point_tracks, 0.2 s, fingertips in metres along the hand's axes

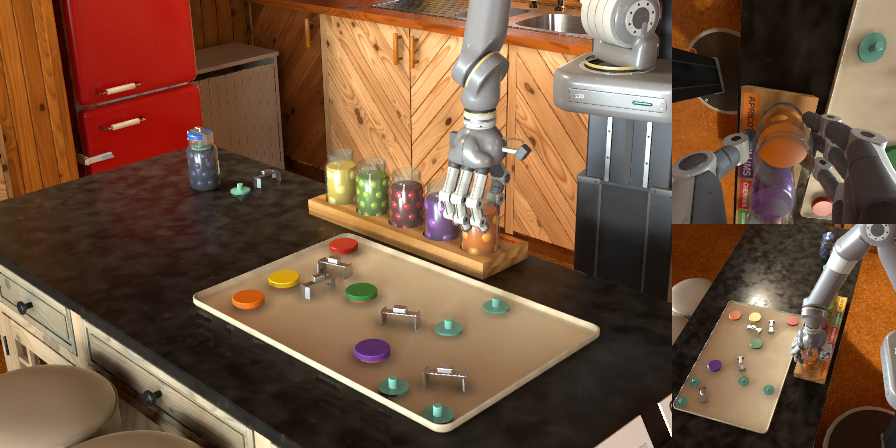R 273 -20 1884, 5 92 38, -67 31 -67, 67, tips 0 -47 175, 30 31 177, 0 43 178, -30 31 177. Base. Camera 816, -5 -92 -38
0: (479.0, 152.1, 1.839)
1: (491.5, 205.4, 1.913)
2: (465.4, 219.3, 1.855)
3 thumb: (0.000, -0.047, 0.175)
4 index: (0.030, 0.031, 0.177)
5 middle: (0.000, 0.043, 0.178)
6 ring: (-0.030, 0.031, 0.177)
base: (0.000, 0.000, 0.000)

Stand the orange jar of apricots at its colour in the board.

0: (479.0, 152.7, 1.839)
1: (489.5, 207.0, 1.909)
2: (467.9, 218.6, 1.860)
3 thumb: (0.000, -0.015, 0.169)
4 index: (0.030, 0.025, 0.176)
5 middle: (0.000, 0.017, 0.173)
6 ring: (-0.030, 0.021, 0.176)
